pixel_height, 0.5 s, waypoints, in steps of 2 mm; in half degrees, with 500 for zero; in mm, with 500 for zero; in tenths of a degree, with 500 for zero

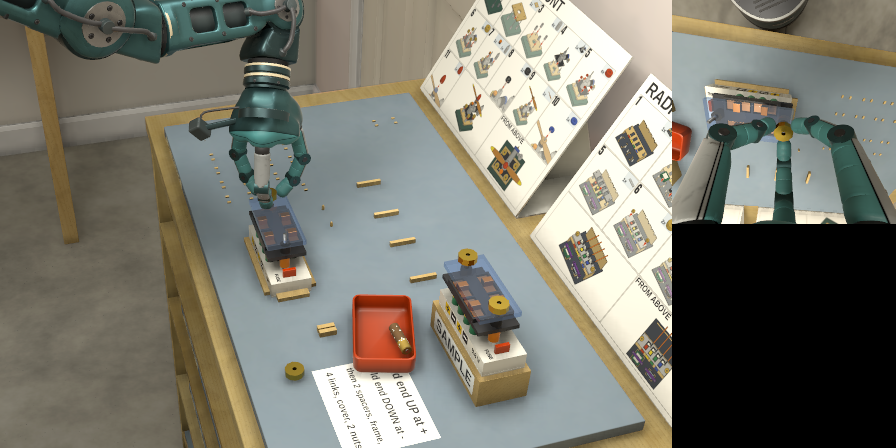R -76 797 1121, 0 100 0, 8 0 100, 22, tips 0 -20 152, 16 9 152, -16 10 152. Base. Camera 1737, 1 61 80, 100 -2 0

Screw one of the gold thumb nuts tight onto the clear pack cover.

R266190470500385500507t500496500i503502500m496502500 B500500500
